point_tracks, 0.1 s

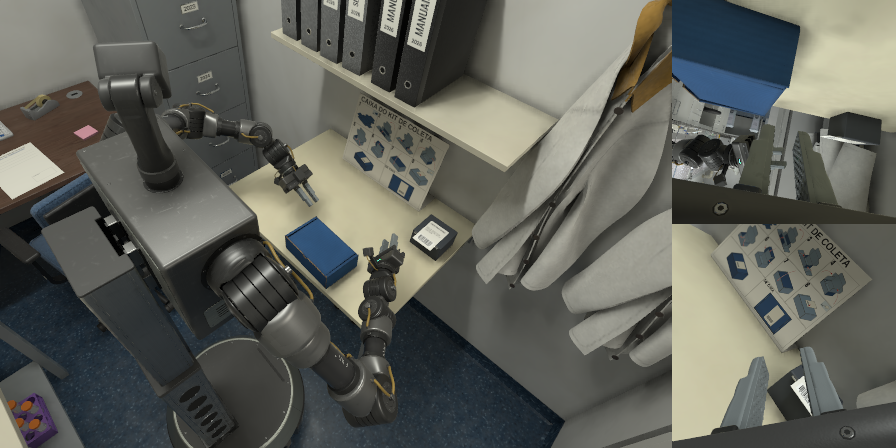R 171 53 1238, 24 -63 74, 62 -48 -62, 30. L -83 -81 1368, 60 80 7, 68 -55 49, 19. Base. Camera 1138, 5 -64 -77
0: (383.4, 267.0, 1.150)
1: (383.4, 243.4, 1.253)
2: (394.6, 236.2, 1.223)
10: (290.6, 172.2, 1.360)
11: (315.2, 197.1, 1.377)
12: (307.4, 202.8, 1.358)
base: (0.000, 0.000, 0.000)

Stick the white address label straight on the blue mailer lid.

0: (386.6, 265.4, 1.177)
1: (395.7, 244.8, 1.277)
2: (404.0, 236.9, 1.240)
10: (290.6, 172.2, 1.360)
11: (315.2, 197.1, 1.378)
12: (307.4, 202.7, 1.359)
